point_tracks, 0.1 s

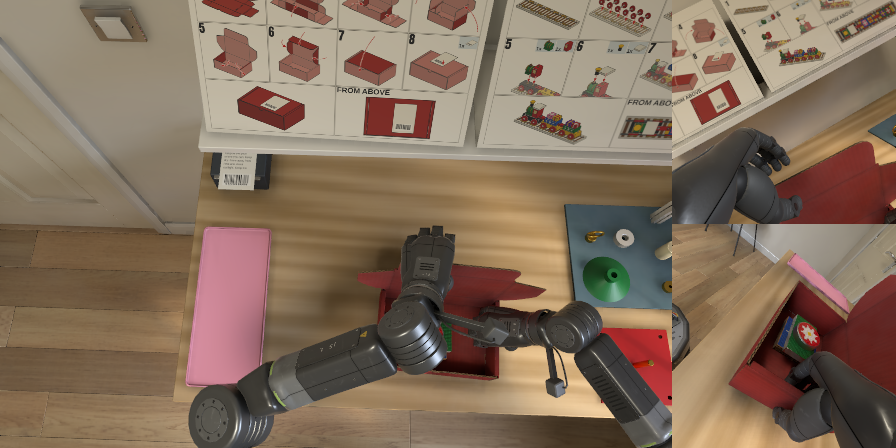R 311 239 1120, 9 34 94, -98 -12 14, 4, tips 14 37 123, 20 55 123, 4 57 124, -12 57 122, -27 58 109. L 175 66 898, 27 12 96, -10 99 -9, 40, tips 15 -19 125, 21 -74 126, 4 -74 125, -13 -75 122, -27 -77 109. Base. Camera 1163, -1 -33 -94
0: (499.9, 332.1, 1.007)
1: (495.0, 342.3, 1.118)
2: (482.8, 340.4, 1.121)
3: (0.014, 0.037, 0.123)
4: (0.020, 0.055, 0.123)
5: (0.004, 0.057, 0.124)
6: (-0.012, 0.057, 0.122)
7: (-0.027, 0.058, 0.109)
10: (435.7, 259.3, 0.784)
11: (441.3, 281.9, 0.895)
12: (444.3, 245.1, 0.901)
13: (0.015, -0.019, 0.125)
14: (0.021, -0.074, 0.126)
15: (0.004, -0.074, 0.125)
16: (-0.013, -0.075, 0.122)
17: (-0.027, -0.077, 0.109)
base: (0.000, 0.000, 0.000)

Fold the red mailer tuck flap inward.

0: (499.3, 332.9, 1.013)
1: (493.6, 343.2, 1.123)
2: (483.5, 341.7, 1.126)
3: (0.018, 0.063, 0.111)
4: (0.020, 0.043, 0.119)
5: (0.004, 0.052, 0.122)
6: (-0.012, 0.054, 0.120)
7: (-0.027, 0.057, 0.109)
10: (438.9, 265.3, 0.815)
11: (444.0, 286.3, 0.927)
12: (446.9, 251.0, 0.932)
14: (0.021, -0.073, 0.125)
